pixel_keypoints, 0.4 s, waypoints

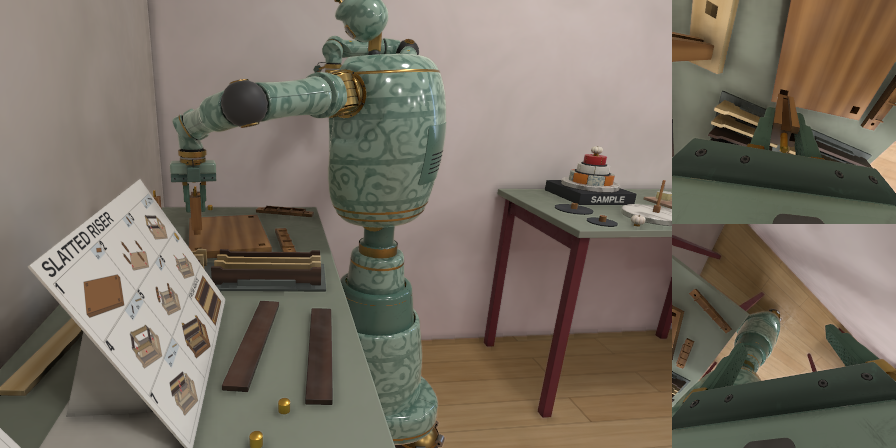R -14 -470 1822, -3 95 31, 46 -26 85, 110. L -372 -45 1224, -4 95 31, 96 -5 28, 27. Base. Camera 485, 4 -95 -31

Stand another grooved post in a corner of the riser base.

R496274500 L357412502364479499356479505 B500500500
